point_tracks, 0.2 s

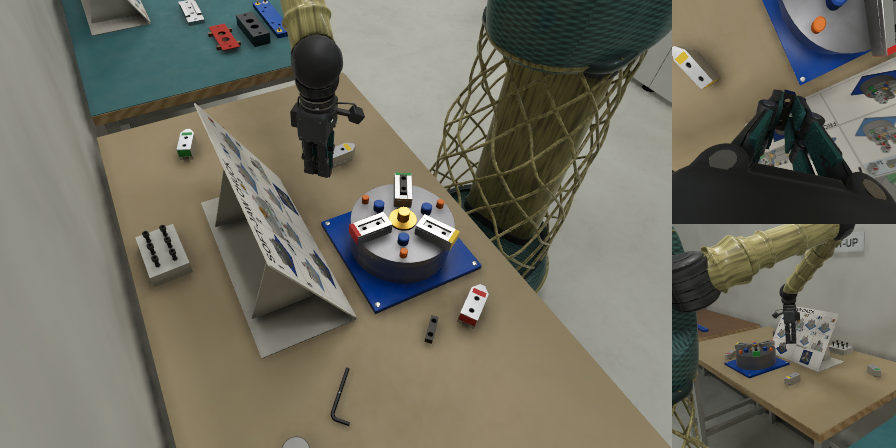R -35 -123 998, -1 64 76, -31 73 -62, 14. Base. Camera 832, 1 -65 -76
0: (316.8, 114.9, 0.906)
1: (320.4, 157.4, 1.008)
2: (314.9, 168.2, 0.987)
base: (0.000, 0.000, 0.000)

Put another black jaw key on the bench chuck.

0: (339.5, 126.6, 0.866)
1: (338.4, 172.2, 0.963)
2: (338.1, 179.4, 0.950)
